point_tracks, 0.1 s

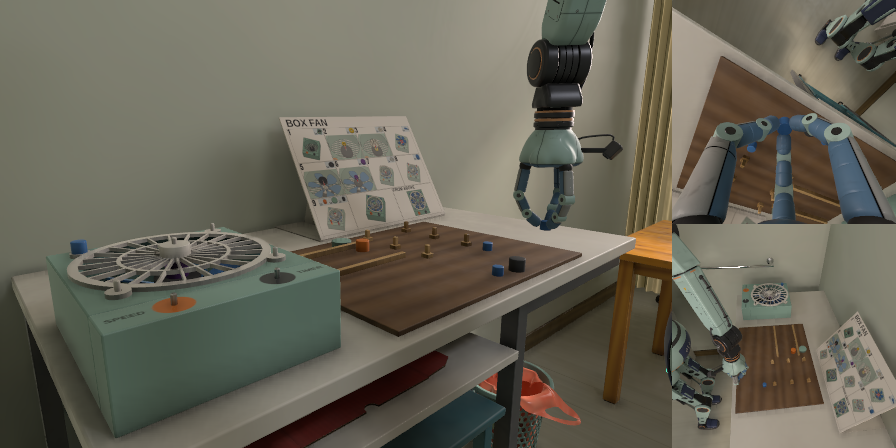R 357 -9 783, 2 98 21, -75 15 -65, 14, tips 0 -15 146, 14 8 146, -13 7 146. Base. Camera 255, -2 -98 -22
0: (550.6, 146.0, 0.758)
1: (549.6, 216.2, 0.794)
2: (540.5, 219.1, 0.772)
3: (0.000, -0.015, 0.146)
4: (0.014, 0.008, 0.146)
5: (-0.013, 0.007, 0.146)
base: (0.000, 0.000, 0.000)

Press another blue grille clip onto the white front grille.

0: (533.4, 139.6, 0.731)
1: (531.3, 213.1, 0.763)
2: (525.4, 214.8, 0.749)
3: (0.000, -0.011, 0.145)
4: (0.008, 0.005, 0.144)
5: (-0.007, 0.005, 0.144)
